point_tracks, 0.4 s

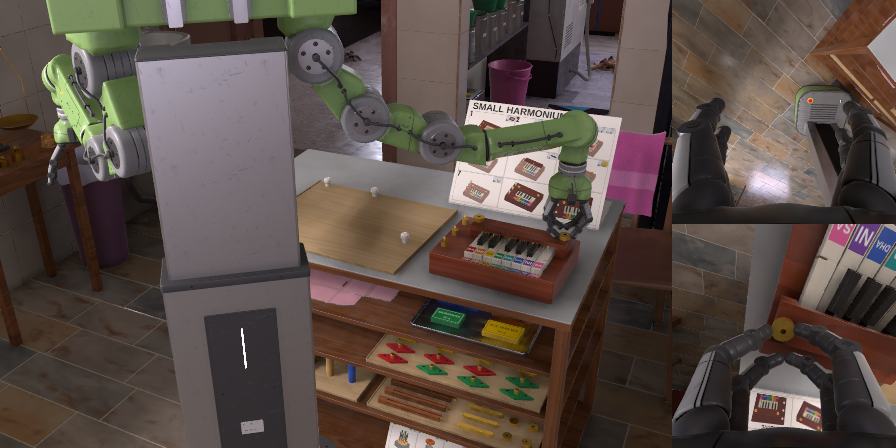R 534 12 1750, 5 86 51, -98 -6 19, 21, tips 18 -19 146, 18 18 147, -18 8 144, -18 -8 144. L -624 -121 1848, 3 89 45, 99 -10 13, 126, tips 18 74 147, 18 -74 147, -18 -74 147, -18 74 147. Base. Camera 1715, -4 -89 -45
0: (569.2, 182.8, 1.689)
1: (572.5, 228.7, 1.746)
2: (554.1, 227.6, 1.754)
3: (0.018, -0.019, 0.146)
4: (0.018, 0.018, 0.147)
5: (-0.018, 0.008, 0.144)
6: (-0.018, -0.008, 0.144)
10: (73.0, 127.6, 1.794)
11: (112.7, 171.0, 1.857)
12: (51.7, 176.6, 1.838)
13: (0.018, 0.074, 0.147)
14: (0.018, -0.074, 0.147)
15: (-0.018, -0.074, 0.147)
16: (-0.018, 0.074, 0.147)
base: (0.000, 0.000, 0.000)

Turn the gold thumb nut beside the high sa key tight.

0: (572.6, 183.5, 1.684)
1: (573.7, 232.2, 1.731)
2: (565.8, 227.5, 1.753)
3: (0.018, -0.015, 0.145)
4: (0.017, 0.012, 0.145)
5: (-0.018, 0.012, 0.145)
6: (-0.018, -0.012, 0.145)
10: (73.0, 127.7, 1.793)
11: (112.6, 171.1, 1.857)
12: (51.7, 176.6, 1.838)
